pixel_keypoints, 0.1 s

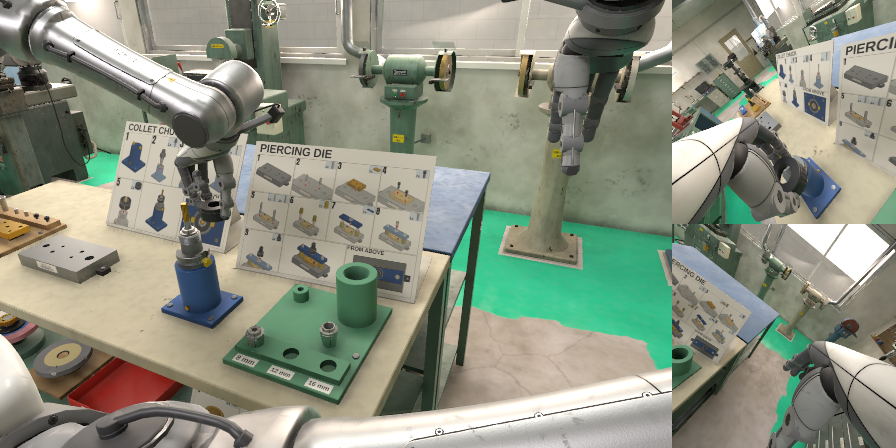R 253 -87 501, 2 90 44, 41 -41 82, 104, tips 9 -10 133, 25 112 135, 7 113 135, -11 113 131. L -214 -31 790, 3 90 44, 77 26 -58, 43, tips 14 -20 134, 26 -79 135, 6 -79 135, -11 -47 60. Base. Camera 1400, -3 -90 -44

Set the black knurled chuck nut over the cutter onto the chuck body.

R748208499724407500724362499t500500500 L344348507364452513347444499t502472493i499514497m500514496r500501500 B500500500
